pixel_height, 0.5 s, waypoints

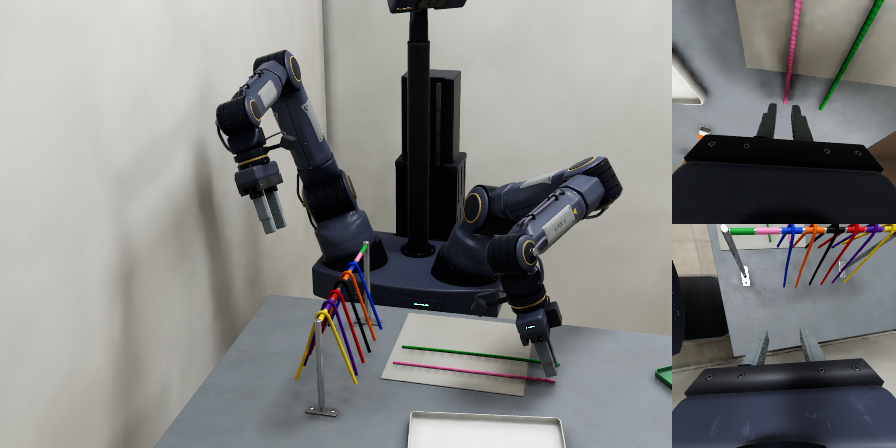R -143 666 1610, 28 91 -29, -32 -20 -93, 45. L 358 858 1374, 32 94 -14, 26 5 96, 21. Camera 896, -1 38 92, 100 3 0

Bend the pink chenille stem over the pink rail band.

R274224230 L549376015500500500479
